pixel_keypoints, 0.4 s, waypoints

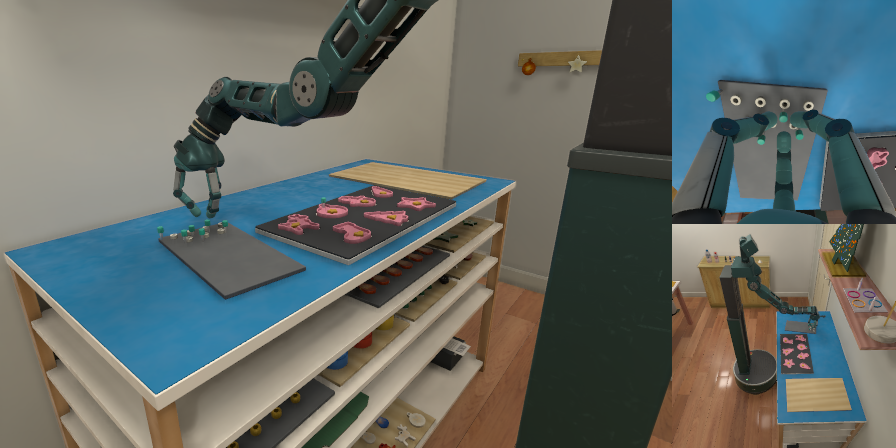R -284 -32 887, 1 94 34, 97 -9 24, 19, tips 0 -18 152, 15 9 152, -16 9 153. Base. Camera 1115, -1 -94 -34

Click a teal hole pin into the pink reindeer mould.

R365412508361493507382491509i500500500m500500500 B500500500
